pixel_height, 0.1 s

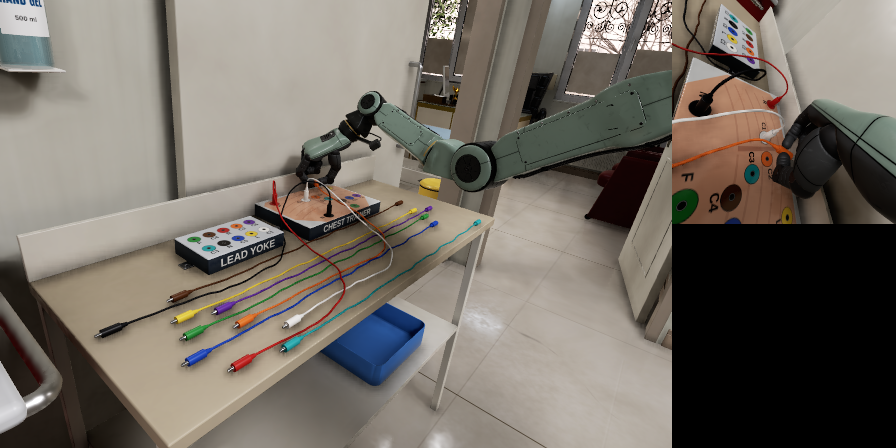R -28 353 1079, -11 97 21, -97 -6 -25, 0, tips 22 41 129, 24 69 130, 8 53 80, -13 50 71. Base. Camera 424, 4 40 92, 100 -9 0

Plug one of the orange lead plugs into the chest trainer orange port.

R321183072498503499499t501503498i500497498m500500499r500500500 B500500500
